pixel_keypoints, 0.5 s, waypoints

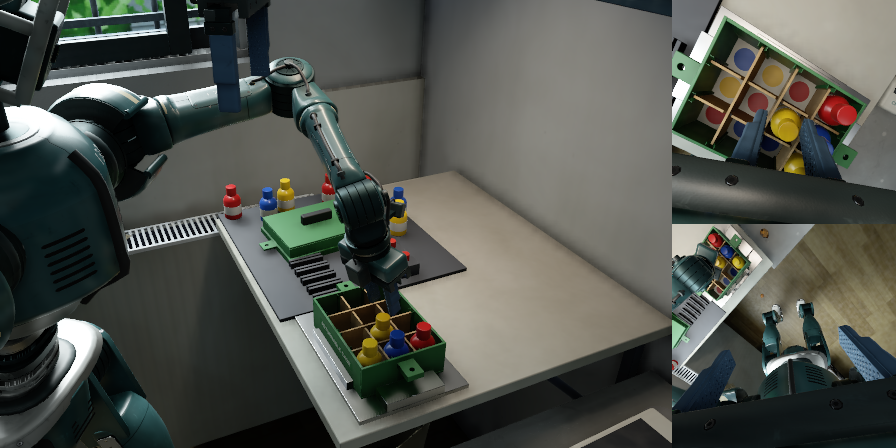R -93 -148 640, 1 87 50, -13 49 -86, 110. L 79 127 1029, 21 75 63, 66 36 -66, 36. Base. Camera 1597, -1 -87 -49

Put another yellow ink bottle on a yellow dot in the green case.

R400118501 L547439653565523642544507637 B500500500
